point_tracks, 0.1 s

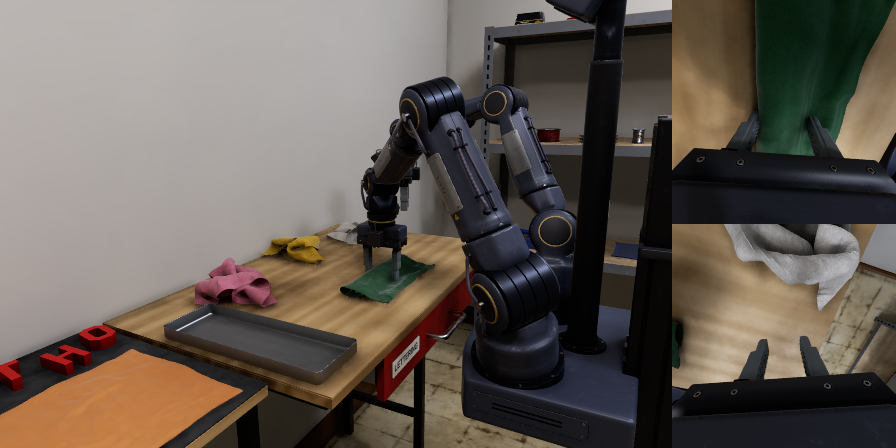R 208 -58 1514, 3 97 23, 19 -23 95, 40. L 111 119 1207, 3 97 23, 86 9 -50, 60. Base. Camera 1219, -3 -97 -24
0: (403.6, 164.4, 1.486)
1: (403.0, 206.0, 1.486)
2: (404.2, 202.1, 1.543)
10: (380.8, 224.1, 1.179)
11: (396.4, 274.8, 1.187)
12: (366.3, 270.0, 1.227)
base: (0.000, 0.000, 0.000)

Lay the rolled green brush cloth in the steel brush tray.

0: (403.6, 164.4, 1.486)
1: (403.1, 206.0, 1.485)
2: (404.2, 202.1, 1.542)
10: (380.5, 224.5, 1.178)
11: (395.2, 275.0, 1.188)
12: (367.4, 270.5, 1.225)
